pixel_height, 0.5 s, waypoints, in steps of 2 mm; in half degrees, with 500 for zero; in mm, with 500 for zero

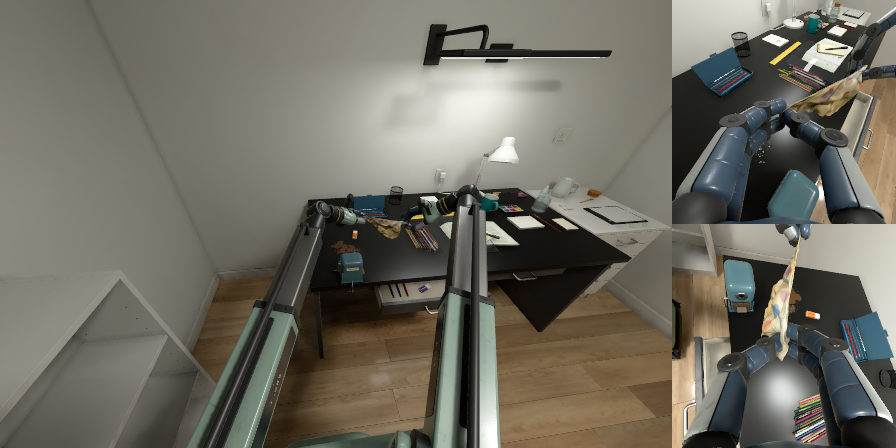R 270 530 715, -66 68 31, 4 -38 92, 0, tips 0 -7 146, 12 6 148, -12 6 147. L 106 520 742, 66 48 57, 65 0 -76, 0, tips 0 5 147, 12 -5 148, -12 -5 148. Camera 1535, 0 60 80, 100 0 0

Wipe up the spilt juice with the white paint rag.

R400215519495508481500t500512494i500489495m500491496 L364228469504497496501t500488495i500510496m500509496
